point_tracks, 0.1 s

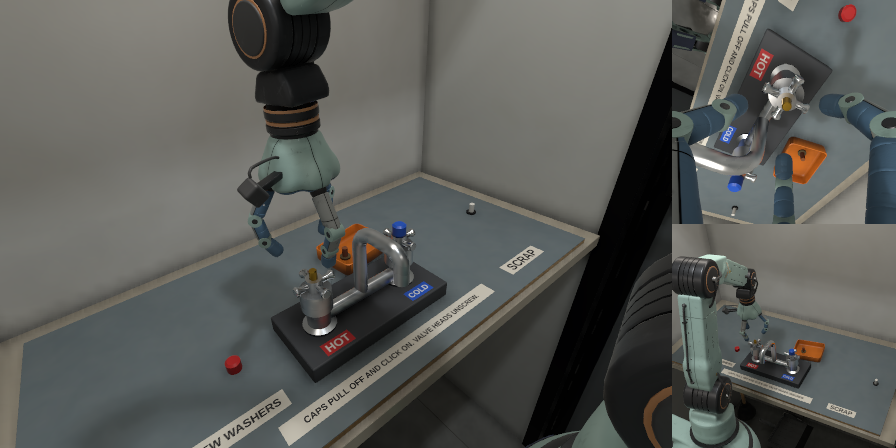R -36 25 468, 7 86 51, -58 -38 72, 70, tips 0 -43 146, 37 21 146, -37 22 146. Base. Camera 456, -8 -86 -51
0: (296.6, 155.1, 0.406)
1: (327.4, 256.6, 0.435)
2: (291.4, 228.3, 0.500)
3: (0.000, -0.043, 0.146)
4: (0.037, 0.021, 0.146)
5: (-0.037, 0.022, 0.146)
base: (0.000, 0.000, 0.000)

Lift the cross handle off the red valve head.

0: (301.0, 178.4, 0.423)
1: (330.6, 274.9, 0.451)
2: (295.4, 245.1, 0.516)
5: (-0.038, 0.022, 0.146)
